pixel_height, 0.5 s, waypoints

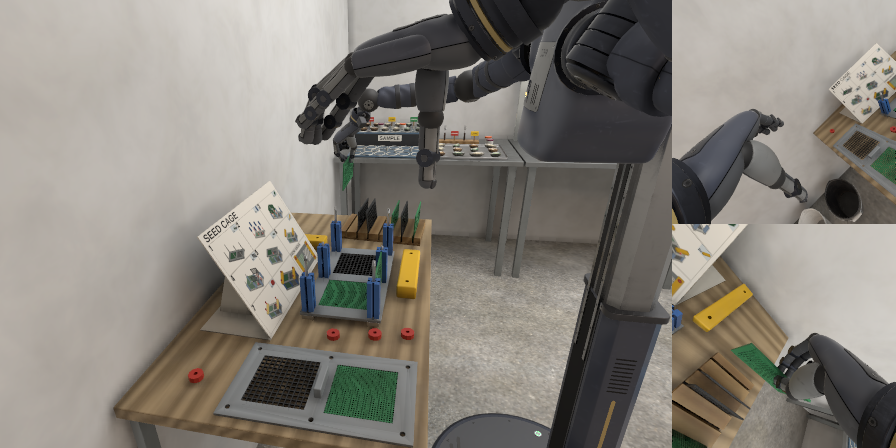R 30 368 1420, 18 96 23, -97 13 19, 0, tips 16 40 124, 21 54 122, 4 52 120, -10 40 66, -22 39 60. L 32 96 396, -26 95 15, 83 30 -47, 96, tips 15 12 123, 21 -106 124, 4 -106 125, -13 -107 122, -28 -104 102. Base. Camera 647, -1 40 92, 100 3 0

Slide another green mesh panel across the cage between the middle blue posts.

R347153317499458501500t502516494i500493497m501494496r500500500l500500500 L372151551 B500500500
